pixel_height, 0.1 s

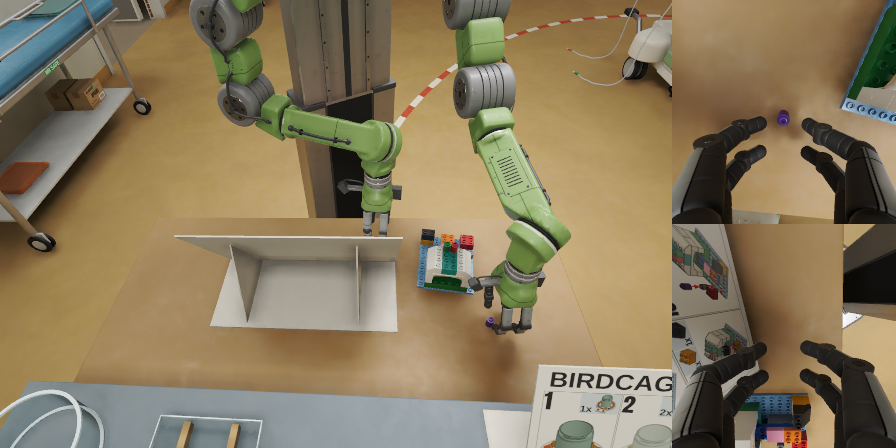R 52 731 668, 0 100 0, 19 0 98, 36, tips 18 -26 146, 18 26 146, -18 26 147, -18 -27 146. L 293 763 435, -1 100 0, -5 0 100, 38, tips 18 27 147, 18 -27 147, -18 -28 146, -18 28 146. Base. Camera 802, -5 73 68, 100 7 0

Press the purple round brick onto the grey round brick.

R377226072t500499500i500501500m500500500r500501500 L499317023500500500492t500495500i500505500m500504500r500497500 B500500500
